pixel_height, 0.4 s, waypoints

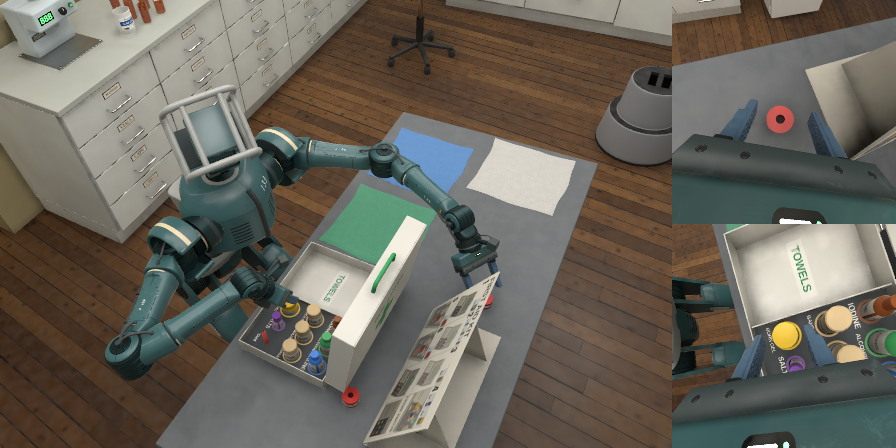R -231 1237 875, 28 86 42, 83 0 -56, 54. L 309 1280 894, 32 77 -56, -87 0 -49, 70. Base. Camera 1343, -6 74 67, 100 8 0

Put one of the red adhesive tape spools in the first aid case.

R272311137506499496505 L485291052500500500500 B500500500
